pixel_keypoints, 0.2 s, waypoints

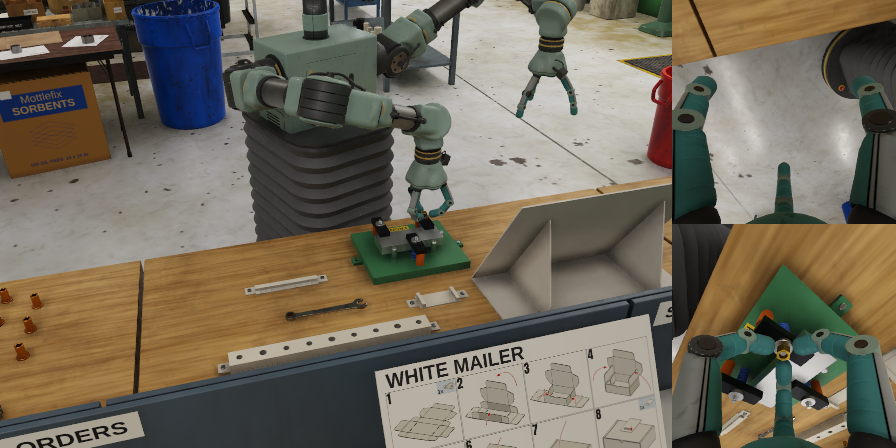R 211 -19 1408, 3 86 52, 39 47 -79, 21, tips 0 -19 133, 16 9 133, -16 9 132. L 544 -312 1554, 3 86 52, -83 31 -46, 142, tips 0 82 147, 71 -41 147, -71 -41 147. Base. Camera 788, -3 -86 -52

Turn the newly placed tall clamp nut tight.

R589420500578481498595492501t500500500i500500500m500500500 L710256500682333500722314500 B500500500
